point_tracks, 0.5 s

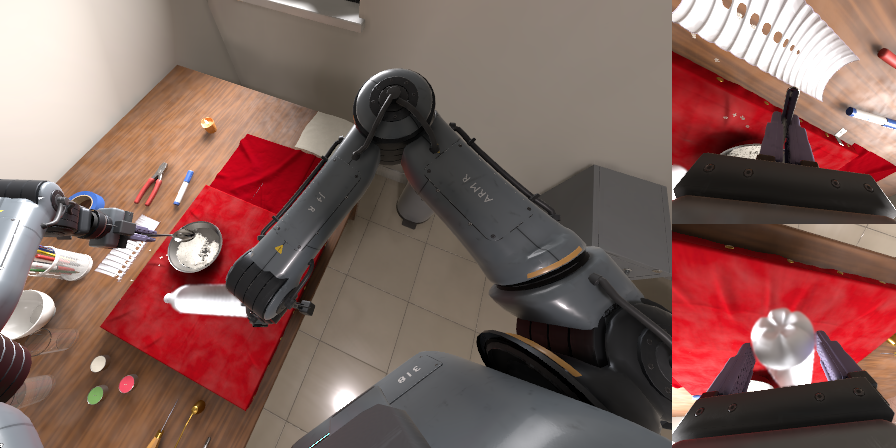R -188 192 563, -37 33 87, -3 93 -36, 81. L -547 35 653, 13 24 96, -1 -97 24, 10. Base. Camera 1435, 0 -36 -93
0: (265.2, 297.6, 0.459)
1: (263.2, 278.9, 0.581)
2: (257.3, 321.3, 0.545)
10: (100.7, 225.7, 0.538)
11: (148.5, 230.0, 0.657)
12: (146.5, 240.0, 0.650)
base: (0.000, 0.000, 0.000)

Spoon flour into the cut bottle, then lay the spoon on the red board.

0: (265.5, 297.7, 0.459)
1: (263.3, 279.1, 0.581)
2: (257.5, 321.1, 0.545)
10: (101.9, 227.7, 0.527)
11: (152.7, 222.1, 0.644)
12: (152.0, 229.0, 0.646)
